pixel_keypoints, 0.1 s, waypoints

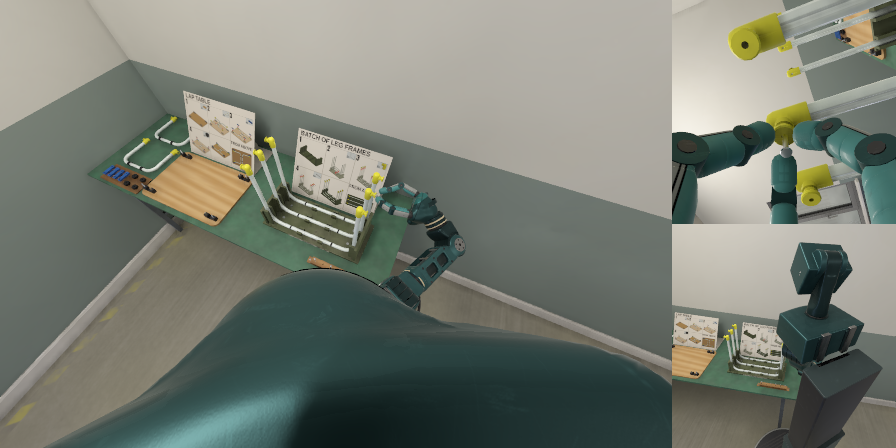R 138 -81 677, -92 -34 19, -30 93 22, 16, tips 0 -16 152, 14 8 152, -14 8 152. Base. Camera 899, 0 -49 -87

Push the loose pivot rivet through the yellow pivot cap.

R588481495551451493546472496t500500500i501500500m499500500 B500500500
